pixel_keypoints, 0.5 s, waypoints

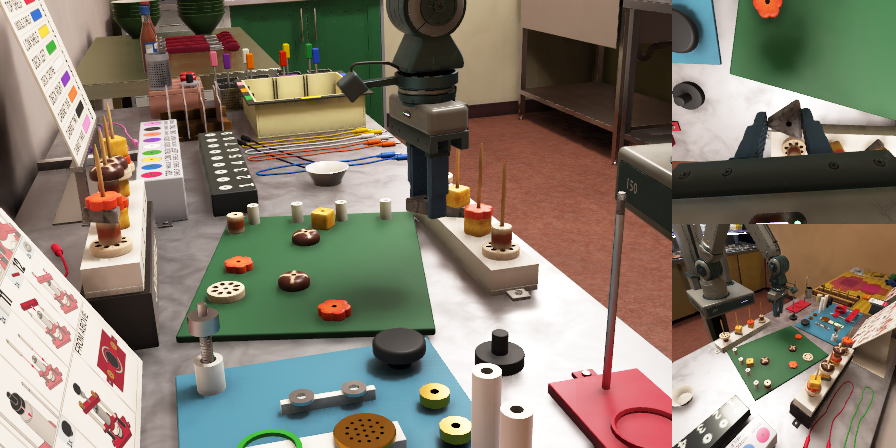R 107 -26 908, 5 94 35, -34 -31 89, 36. Base. Camera 422, -5 -94 -35

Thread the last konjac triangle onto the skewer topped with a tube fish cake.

R636232494653395501619383488 B500500500
